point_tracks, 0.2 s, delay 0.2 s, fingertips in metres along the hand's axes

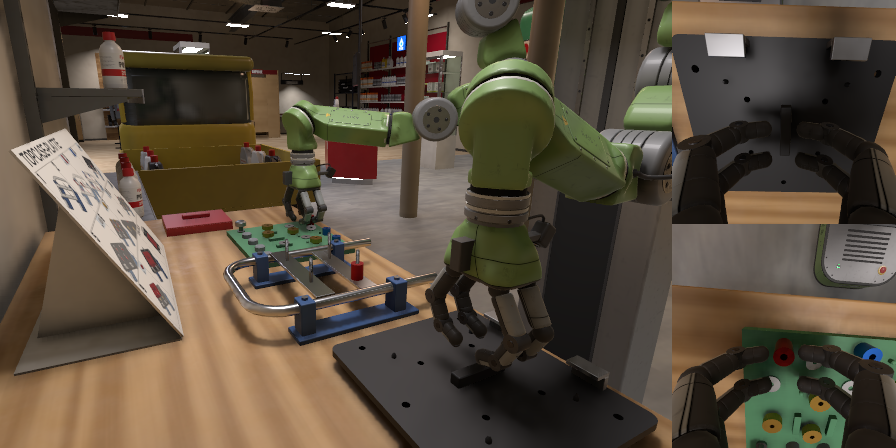R -81 -3 1070, 0 96 28, 55 23 -80, 28, tips 18 -22 131, 18 22 131, -18 21 130, -18 -21 130. L 158 139 462, 0 96 27, 46 24 -85, 24, tips 18 20 131, 18 -20 131, -18 -20 131, -18 20 131. Base. Camera 302, 0 -96 -28
0: (302.1, 174.8, 1.037)
1: (298.6, 219.6, 1.089)
2: (307.8, 224.0, 1.051)
3 thumb: (0.018, -0.022, 0.131)
4 index: (0.018, 0.022, 0.131)
5 middle: (-0.018, 0.021, 0.130)
6 ring: (-0.018, -0.021, 0.130)
10: (490.8, 245.9, 0.429)
11: (495.3, 360.1, 0.443)
12: (465.1, 340.0, 0.480)
13 thumb: (0.018, 0.020, 0.131)
14 index: (0.018, -0.020, 0.131)
15 middle: (-0.018, -0.020, 0.131)
16 ring: (-0.018, 0.020, 0.131)
base: (0.000, 0.000, 0.000)

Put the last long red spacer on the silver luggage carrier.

0: (302.1, 174.8, 1.037)
1: (301.1, 220.8, 1.078)
2: (305.1, 222.7, 1.062)
3 thumb: (0.018, -0.016, 0.131)
4 index: (0.018, 0.013, 0.130)
5 middle: (-0.018, 0.012, 0.131)
6 ring: (-0.018, -0.012, 0.131)
10: (490.7, 245.9, 0.429)
11: (495.1, 360.0, 0.443)
12: (465.0, 340.0, 0.480)
